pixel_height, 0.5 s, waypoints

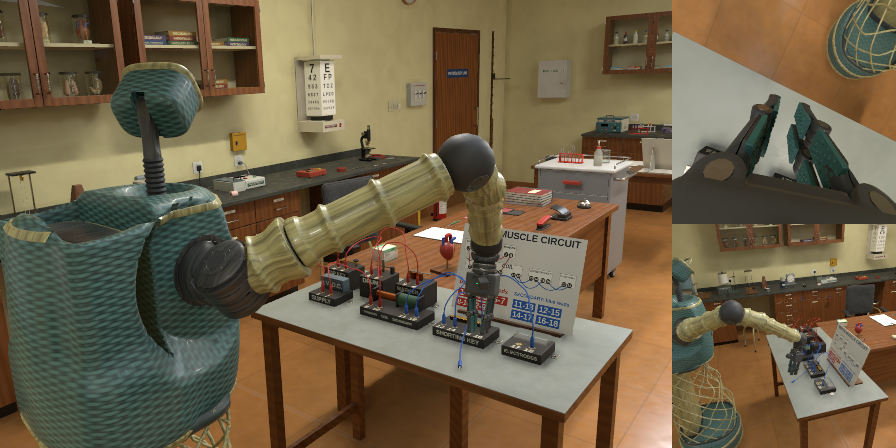R 361 672 1495, -13 97 -22, -86 0 51, 22. Base. Camera 817, -1 24 97, 100 4 0

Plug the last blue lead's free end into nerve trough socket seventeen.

R467332109461481520500 B500500500
